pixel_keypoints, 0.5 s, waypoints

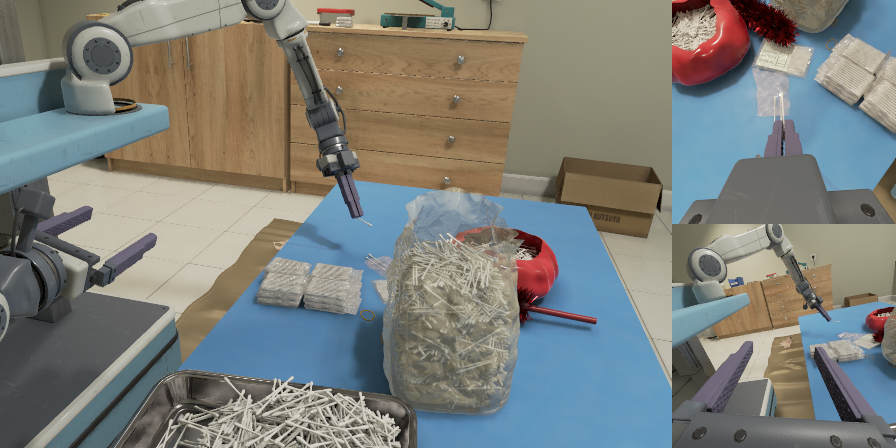R -279 6 683, 18 -31 93, 92 38 -5, 80. L 46 -26 1209, 32 93 -17, -83 19 -53, 2. Camera 543, 4 -92 -39

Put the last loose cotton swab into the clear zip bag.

R217558500245483500316528500 L506436550515507549526505551
